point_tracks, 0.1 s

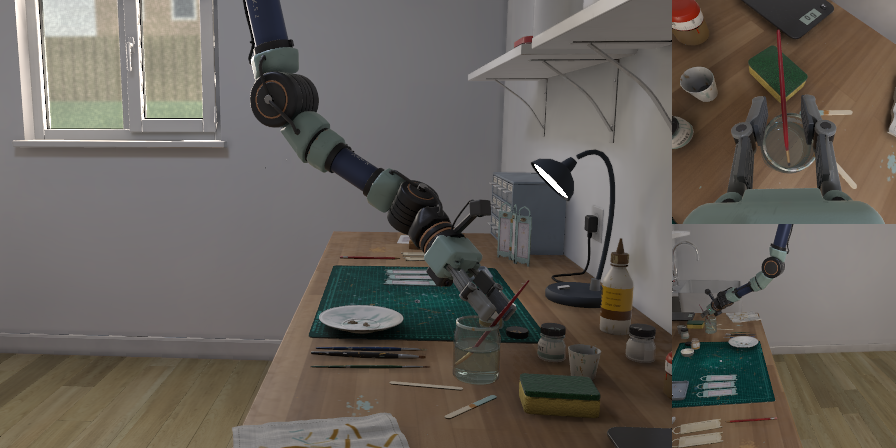R 231 122 952, 44 64 -63, -78 -8 -62, 35. Base. Camera 377, 0 -99 -15
0: (448.5, 251.8, 1.027)
1: (505.2, 307.0, 0.969)
2: (481.6, 307.1, 0.935)
base: (0.000, 0.000, 0.000)

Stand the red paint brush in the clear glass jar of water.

0: (447.8, 251.0, 1.028)
1: (504.4, 306.2, 0.970)
2: (480.7, 306.2, 0.935)
